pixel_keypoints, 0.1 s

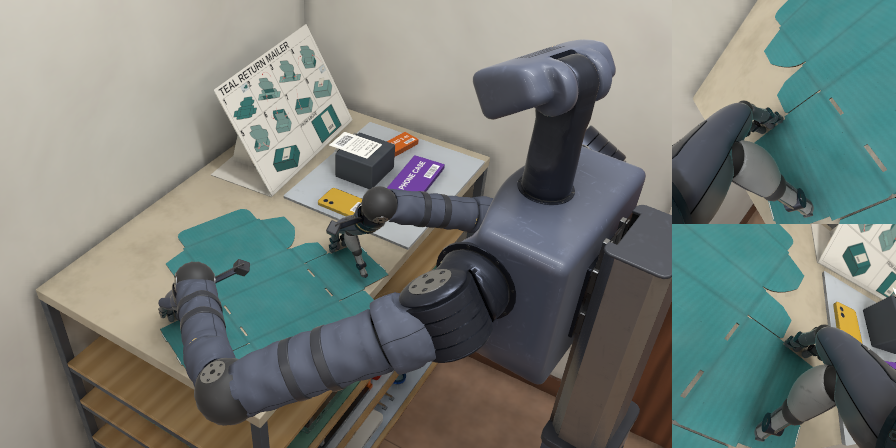R 28 80 1697, 6 82 57, -55 -45 71, 96, tips 15 -12 123, 21 106 124, 5 109 125, -13 107 122, -28 104 102. L -286 212 1535, 5 83 56, 55 45 -71, 96, tips 15 12 123, 21 -106 124, 4 -108 125, -13 -107 122, -28 -104 102. Base. Camera 1980, 0 -77 -64

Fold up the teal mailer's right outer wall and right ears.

R513489500532572500501538498t500500500i500500500m500492502r500500500 L360602486385693487356649485i500501500m501503501
